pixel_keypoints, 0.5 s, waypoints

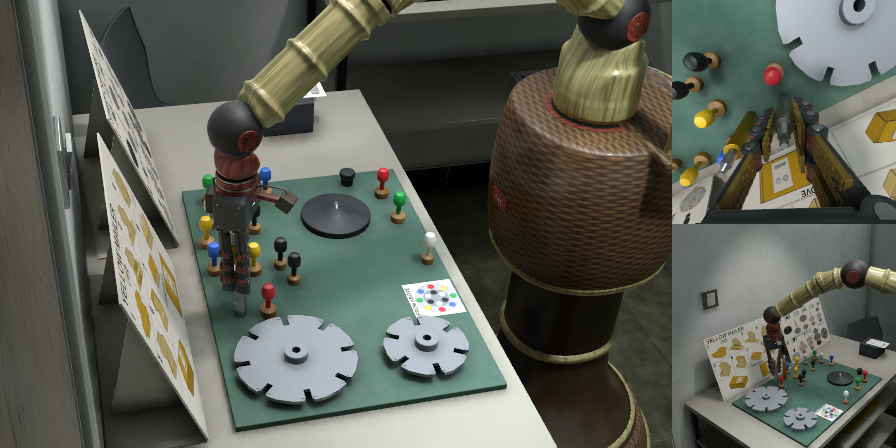R -157 84 1641, -4 80 60, -21 58 -79, 21. Base. Camera 1146, 4 -80 -60

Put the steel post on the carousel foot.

R405429482407512481408532484 B500500500
